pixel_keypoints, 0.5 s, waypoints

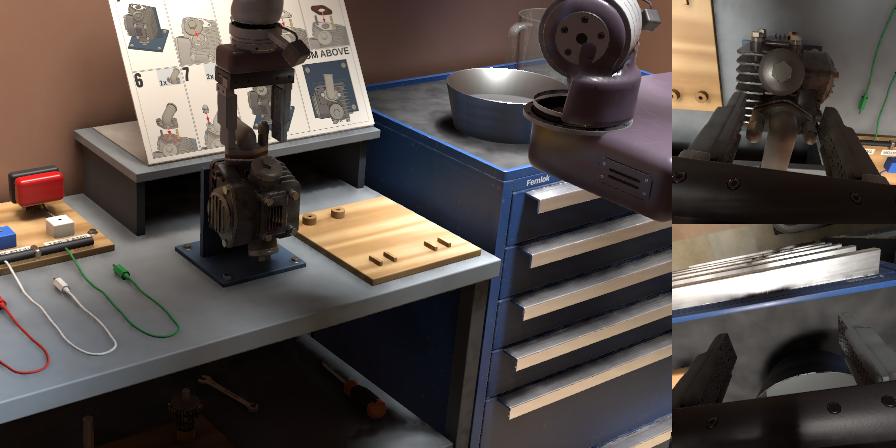R 412 -211 1759, -6 92 40, -80 19 -57, 94. L -112 -122 1526, -5 93 38, -86 15 -48, 67. Base. Camera 703, 6 -92 -40

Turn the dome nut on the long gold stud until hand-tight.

R770186501782292501734306501 L419190489397327489437314493
